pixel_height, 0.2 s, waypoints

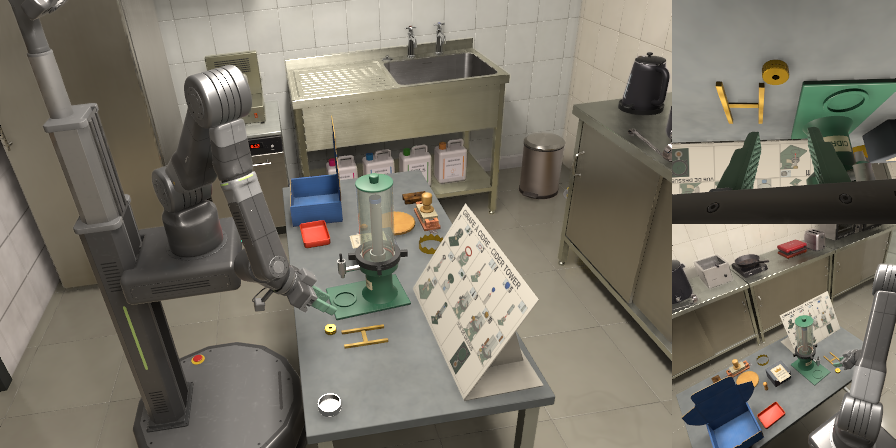R -93 864 1050, 65 73 22, -32 0 95, 43. Base. Camera 952, -4 52 85, 100 8 0

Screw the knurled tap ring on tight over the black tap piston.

R327314056500504497500 B500500500
